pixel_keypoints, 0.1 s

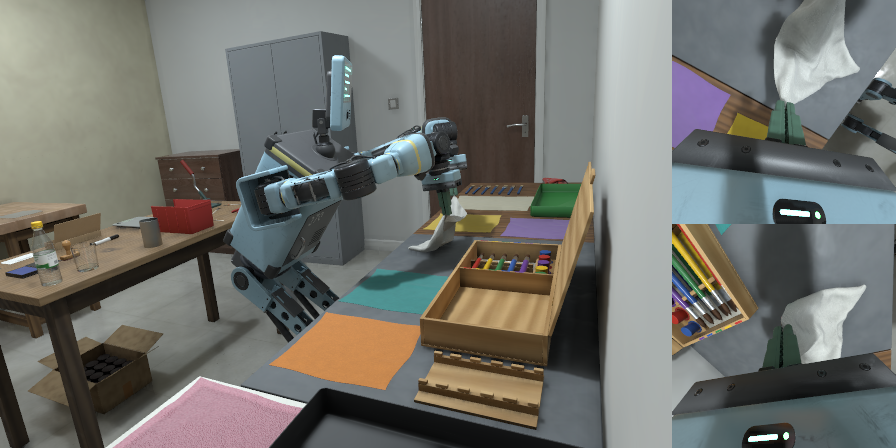R 342 -40 1420, 22 96 17, -74 5 67, 2. L 402 -108 1572, 13 99 -5, -96 14 24, 2. Base. Camera 495, -9 -96 -25

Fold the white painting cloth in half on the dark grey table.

R597414495607470496603471492 L608394496612446497615445498 B500500500
